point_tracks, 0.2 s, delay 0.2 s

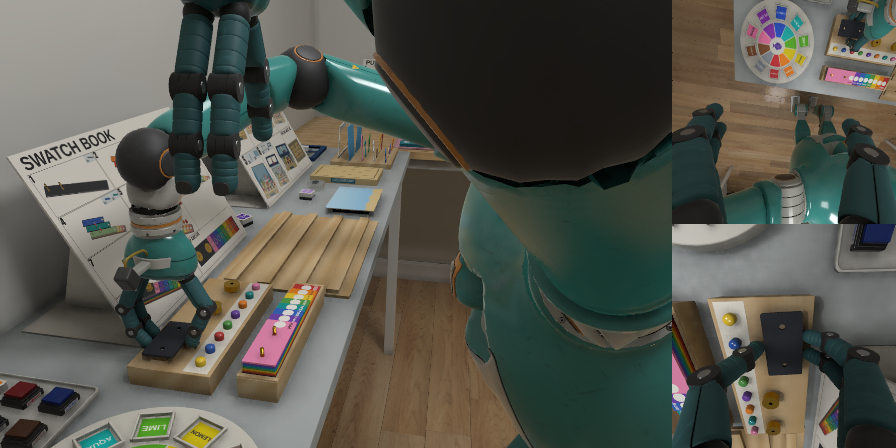R -217 144 697, -1 93 36, -98 -7 16, 42, tips 0 -31 145, 12 28 147, -12 29 147. L -71 -59 388, -1 93 36, 10 -36 93, 126, tips 0 75 145, 12 -74 147, -12 -74 147. Base. Camera 431, 0 -93 -36
0: (159.1, 249.3, 0.654)
1: (191.6, 335.8, 0.692)
2: (147.0, 330.8, 0.702)
3: (0.000, -0.031, 0.145)
4: (0.012, 0.028, 0.147)
5: (-0.012, 0.029, 0.147)
10: (226.5, -41.2, 0.345)
11: (260.7, 123.3, 0.456)
12: (204.7, 168.5, 0.321)
13: (0.000, 0.075, 0.145)
14: (0.012, -0.074, 0.147)
15: (-0.012, -0.074, 0.147)
base: (0.000, 0.000, 0.000)

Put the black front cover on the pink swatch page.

0: (159.1, 250.8, 0.655)
1: (184.2, 336.2, 0.695)
2: (154.6, 332.9, 0.701)
3: (0.000, -0.004, 0.136)
4: (0.012, 0.008, 0.141)
5: (-0.012, 0.009, 0.141)
10: (225.8, -41.1, 0.345)
11: (260.4, 123.4, 0.456)
12: (204.2, 168.4, 0.321)
